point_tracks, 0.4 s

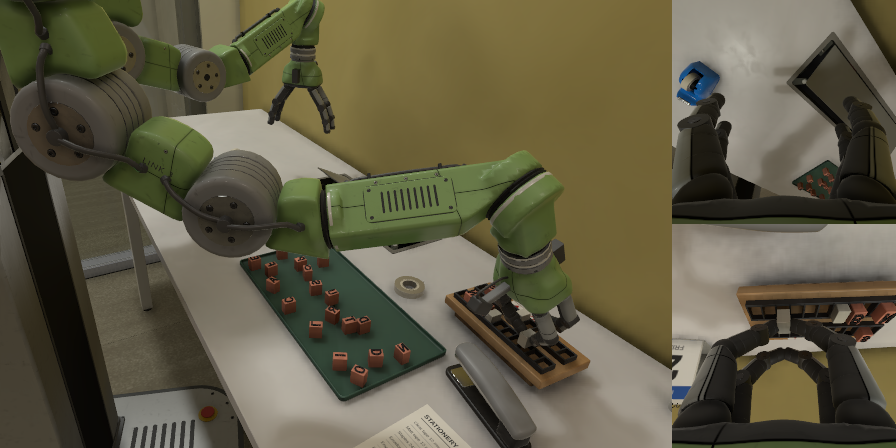R 286 144 662, 36 70 61, -44 -45 78, 7, tips 18 -11 145, 18 12 145, -18 5 143, -18 -5 143. L -87 -255 1170, -6 88 48, 95 20 -24, 126, tips 18 74 147, 18 -74 147, -18 -74 147, -18 74 147. Base. Camera 504, 6 -88 -48
0: (528.0, 270.9, 0.588)
1: (544.8, 331.1, 0.651)
2: (530.0, 319.2, 0.672)
3: (0.018, -0.011, 0.145)
4: (0.018, 0.012, 0.145)
5: (-0.018, 0.005, 0.143)
6: (-0.018, -0.005, 0.143)
10: (301.6, 71.6, 1.113)
11: (328.0, 125.3, 1.152)
12: (273.6, 116.9, 1.188)
13: (0.018, 0.074, 0.147)
14: (0.018, -0.074, 0.147)
15: (-0.018, -0.074, 0.147)
16: (-0.018, 0.074, 0.147)
base: (0.000, 0.000, 0.000)

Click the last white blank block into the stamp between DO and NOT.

0: (526.4, 276.0, 0.592)
1: (541.4, 333.7, 0.658)
2: (530.5, 324.9, 0.674)
3: (0.018, 0.017, 0.129)
4: (0.018, -0.027, 0.119)
5: (-0.018, -0.027, 0.120)
6: (-0.018, 0.027, 0.121)
